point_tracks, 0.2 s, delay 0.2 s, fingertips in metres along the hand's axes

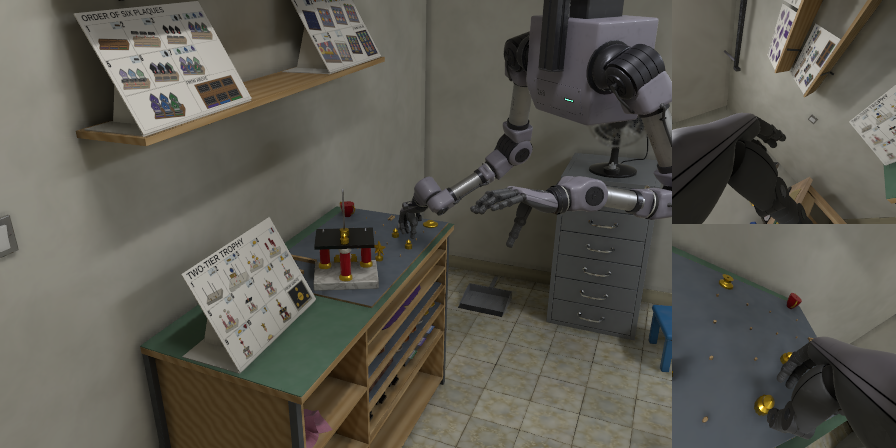R 265 32 2264, 4 92 38, -38 -34 86, 36, tips 15 22 124, 23 72 126, 5 72 126, -11 40 66, -27 38 59. L 353 3 1388, -68 73 2, 71 65 27, 96, tips 15 12 123, 26 -105 124, 5 -106 125, -16 -106 122, -40 -102 103. Base. Camera 975, -4 -92 -38
0: (407.8, 200.9, 2.219)
1: (411.5, 234.4, 2.240)
2: (404.1, 229.1, 2.288)
3 thumb: (0.015, 0.022, 0.124)
4 index: (0.023, 0.072, 0.126)
5 middle: (0.005, 0.072, 0.126)
6 ring: (-0.011, 0.040, 0.066)
7 little: (-0.027, 0.038, 0.059)
10: (530.0, 185.3, 1.386)
11: (509.5, 241.3, 1.404)
12: (476.2, 207.4, 1.373)
13 thumb: (0.015, 0.012, 0.123)
14 index: (0.026, -0.105, 0.124)
15 middle: (0.005, -0.106, 0.125)
16 ring: (-0.016, -0.106, 0.122)
17 little: (-0.040, -0.102, 0.103)
base: (0.000, 0.000, 0.000)

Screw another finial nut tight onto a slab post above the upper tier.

0: (407.6, 210.6, 2.233)
1: (411.2, 243.8, 2.254)
2: (403.9, 238.4, 2.302)
3 thumb: (0.015, 0.021, 0.124)
5 middle: (0.005, 0.073, 0.126)
6 ring: (-0.011, 0.040, 0.065)
10: (530.0, 185.2, 1.386)
11: (509.5, 241.3, 1.404)
12: (476.2, 207.4, 1.373)
